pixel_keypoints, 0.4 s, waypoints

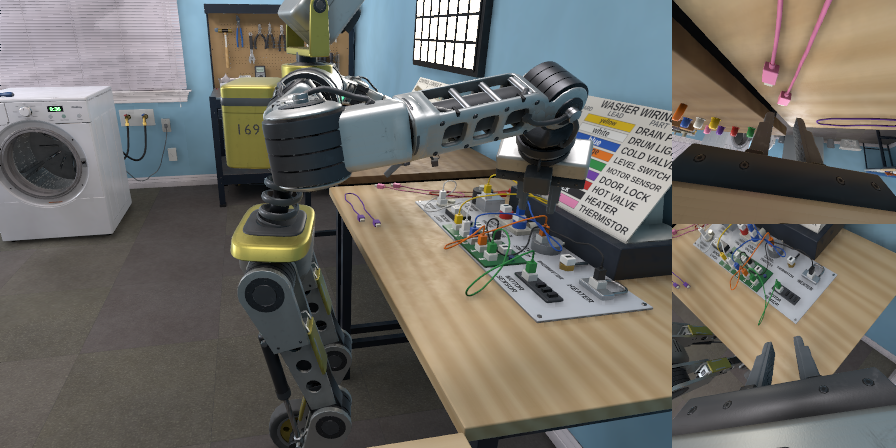R 304 -33 702, 27 55 79, 88 18 -43, 28. L 183 -179 1601, -64 60 49, -34 36 -87, 28. Base. Camera 515, 0 -92 -39

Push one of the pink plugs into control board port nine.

R706387500683463500717471500 L569406512542442517548436515 B500500500
